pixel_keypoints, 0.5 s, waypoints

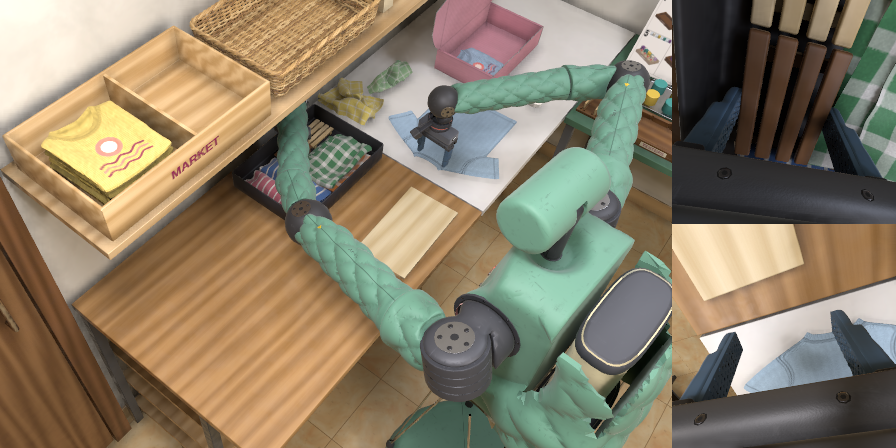R 285 -204 2071, -3 61 79, -73 -56 40, 80. L -137 -233 2239, -4 61 79, 79 50 -34, 71. Base. Camera 2474, 4 -61 -80

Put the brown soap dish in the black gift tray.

R601352500 L456351502466400503446383501 B500500500
